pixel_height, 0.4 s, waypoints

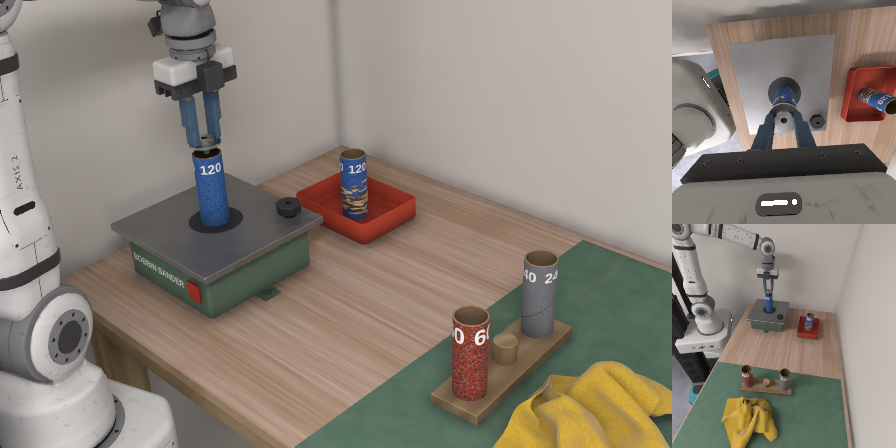R -223 538 1229, 0 100 -1, 70 1 71, 27. Camera 773, -3 50 87, 100 6 0

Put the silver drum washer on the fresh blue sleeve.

R203137228500500500489
